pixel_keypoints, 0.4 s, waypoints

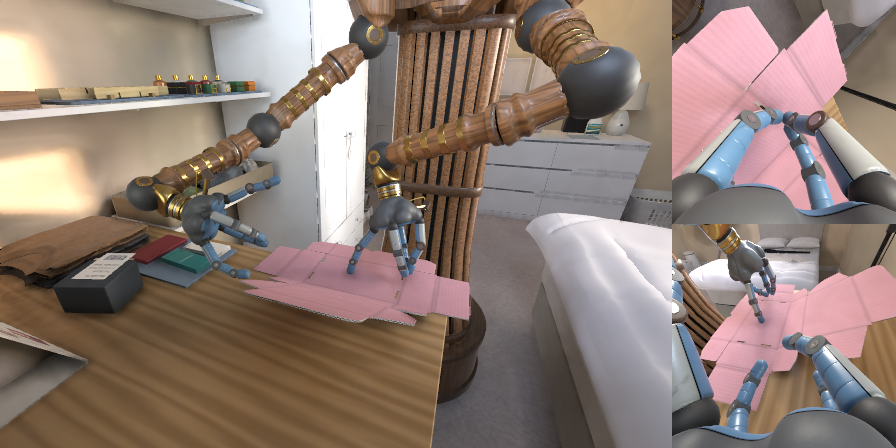R -181 32 731, 93 36 1, -35 90 -27, 195, tips 0 -149 154, 10 0 179, 0 87 179, -52 0 179. L 172 110 778, 19 98 -1, 93 -19 -33, 130, tips 0 9 179, 13 0 181, 2 -141 160, -13 0 181. Base. Camera 1235, -1 -91 -42

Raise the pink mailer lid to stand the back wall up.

R385508500449469479418598523t500498498i500500500m500500500r500500500 L556500508596560504544576503i497500499m502515509r503500499 B500500500
